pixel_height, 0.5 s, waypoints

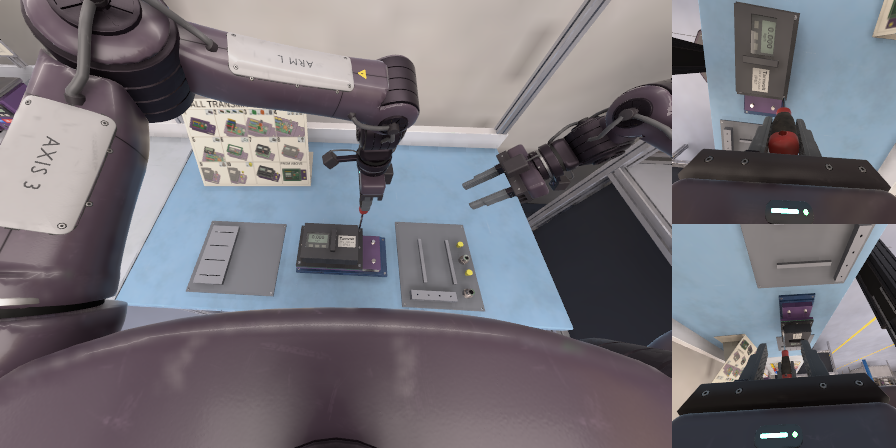R 323 429 324, -67 75 0, 0 -1 -100, 48. L 73 461 332, 0 100 1, 0 -1 100, 33. Base. Head 0 60. Camera 693, 0 87 49, 100 0 0

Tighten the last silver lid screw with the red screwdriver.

R471194263500500500500 L364199228500392499467 B500500500
